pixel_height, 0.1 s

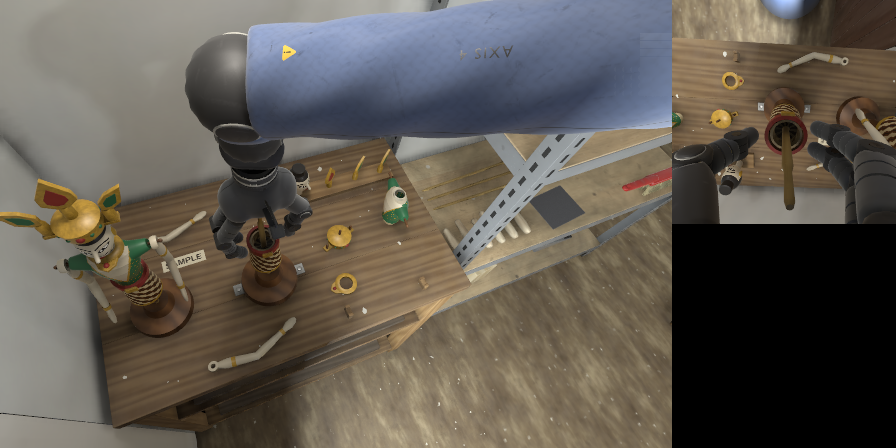R -72 599 312, -1 100 1, -93 -1 -37, 65, tips 0 -45 176, 15 43 178, -15 43 178. Base. Camera 801, 8 87 49, 100 -9 0

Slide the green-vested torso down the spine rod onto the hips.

R262230216500500500501t500500500i500501500m500500500 B500500500
